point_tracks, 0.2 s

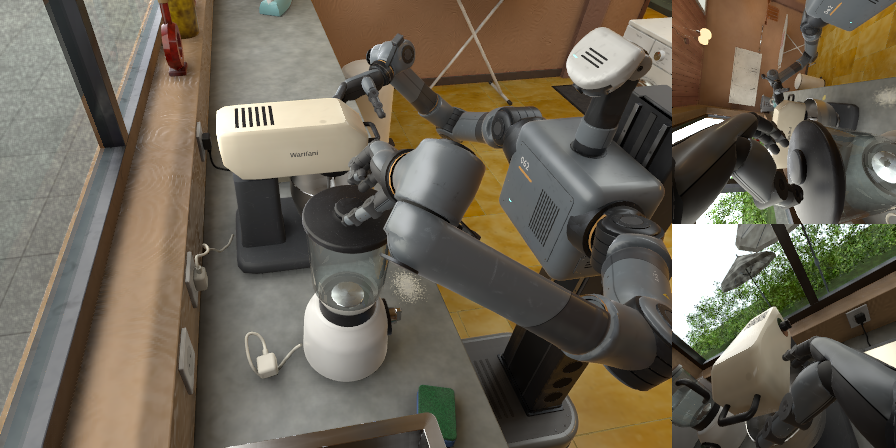R 46 -256 1091, -2 91 -42, -100 1 8, 96, tips 17 -13 122, 29 106 123, 6 107 125, -18 107 121. L 30 -37 683, -59 40 70, -23 75 -62, 57, tips 17 -10 123, 27 -84 125, 6 -83 125, -13 -40 66. Camera 829, 1 -74 -67
0: (354.9, 73.5, 1.142)
1: (379.6, 112.4, 1.086)
2: (329.9, 114.0, 1.096)
3: (0.017, -0.013, 0.122)
4: (0.029, 0.106, 0.123)
5: (0.006, 0.107, 0.125)
6: (-0.018, 0.107, 0.121)
10: (413.7, 157.0, 0.600)
11: (349.8, 217.5, 0.659)
12: (360.5, 179.8, 0.708)
13: (0.017, -0.010, 0.123)
14: (0.027, -0.084, 0.125)
15: (0.006, -0.083, 0.125)
16: (-0.013, -0.040, 0.066)

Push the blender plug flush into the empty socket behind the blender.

0: (355.0, 73.6, 1.142)
1: (379.7, 112.4, 1.086)
2: (330.0, 114.0, 1.096)
10: (424.4, 145.7, 0.582)
11: (357.8, 209.3, 0.641)
12: (367.5, 170.6, 0.689)
13: (0.017, -0.009, 0.123)
14: (0.027, -0.083, 0.124)
16: (-0.013, -0.040, 0.067)
